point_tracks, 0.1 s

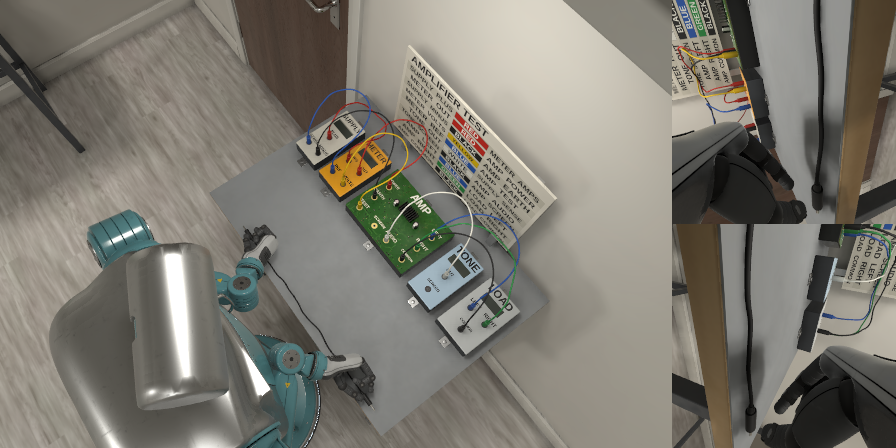R 67 396 1254, 50 83 26, 81 -55 21, 6, tips 15 32 124, 15 62 125, 6 44 74. L -219 27 1399, -49 -43 75, -81 55 -21, 6, tips 15 -32 124, 15 -62 125, 7 -43 74. Base. Camera 1348, 0 -36 -93
0: (338.3, 352.1, 1.223)
1: (359.2, 394.3, 1.251)
2: (367.8, 387.6, 1.257)
3: (0.015, 0.032, 0.124)
4: (0.015, 0.062, 0.125)
5: (0.006, 0.044, 0.074)
10: (269.9, 254.9, 1.309)
11: (247.5, 235.9, 1.396)
12: (255.8, 230.4, 1.402)
13: (0.015, -0.032, 0.124)
14: (0.015, -0.062, 0.125)
15: (0.007, -0.043, 0.074)
base: (0.000, 0.000, 0.000)

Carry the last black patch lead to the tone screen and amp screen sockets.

0: (336.9, 353.0, 1.226)
1: (357.8, 395.3, 1.253)
2: (366.4, 388.6, 1.259)
3: (0.015, 0.031, 0.124)
10: (269.2, 257.2, 1.311)
11: (246.2, 237.7, 1.397)
12: (254.7, 232.1, 1.403)
13: (0.015, -0.031, 0.124)
